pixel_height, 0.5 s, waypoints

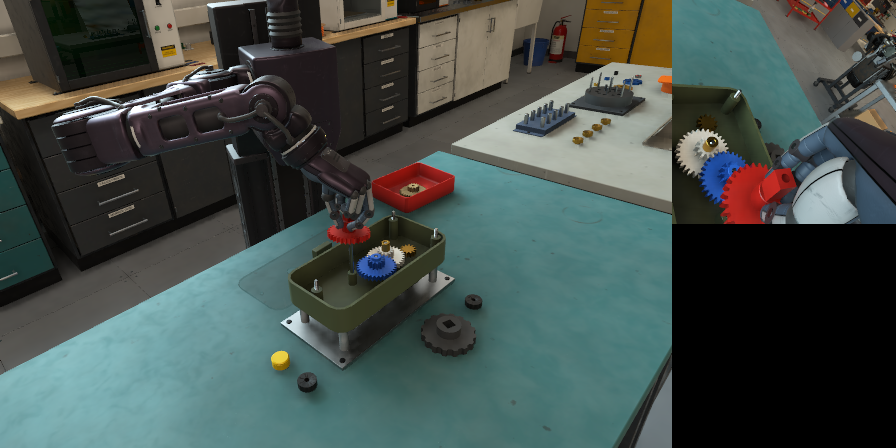R -4 349 599, -2 100 1, 98 2 -20, 8, tips 12 27 104, 21 52 106, 5 45 103, -8 36 47, -19 35 43. Camera 518, -3 51 86, 100 6 0

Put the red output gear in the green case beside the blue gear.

R348224163500500500492t505510497i497489496m500500500r500500500l500500500
